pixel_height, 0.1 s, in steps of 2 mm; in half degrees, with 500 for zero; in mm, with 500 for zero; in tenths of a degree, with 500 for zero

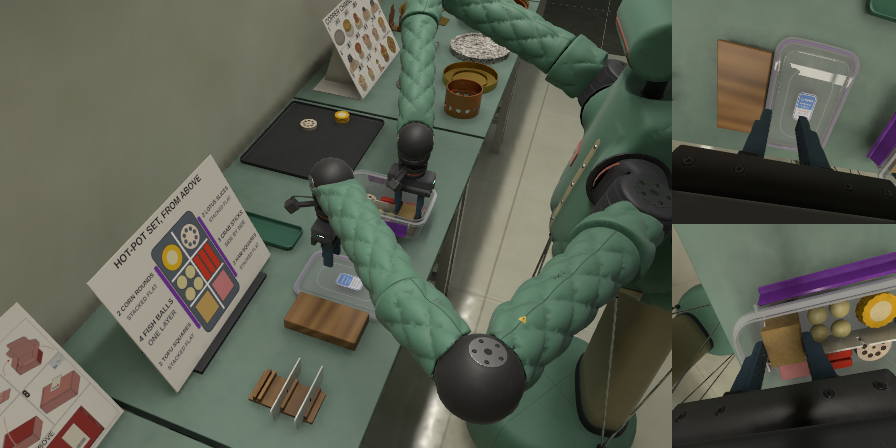R 181 971 1134, 0 100 0, -92 0 39, 43. L -12 902 903, 0 100 1, 39 -1 92, 30. Base. Camera 1863, 0 67 74, 100 0 0

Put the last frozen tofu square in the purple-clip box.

R406216435500500500498 L331254480 B500500500
